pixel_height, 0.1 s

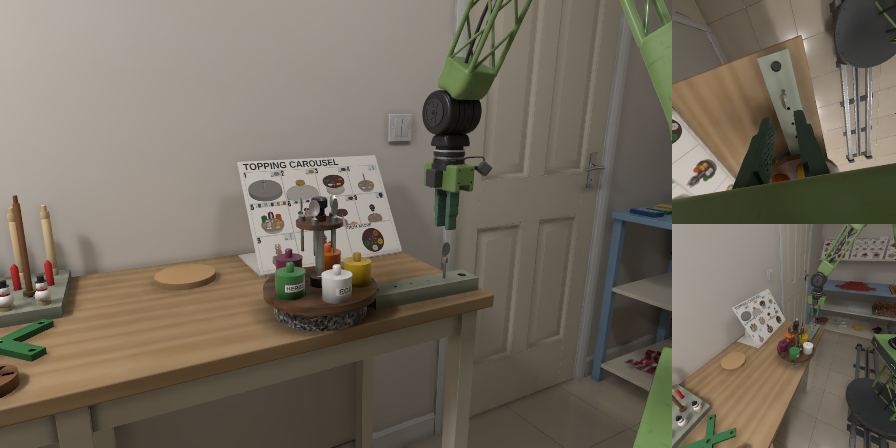R 233 233 936, 0 100 0, 39 0 -92, 26. Base. Camera 376, 0 23 97, 100 0 0

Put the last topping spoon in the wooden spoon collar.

R445234127501498499500 B500500500
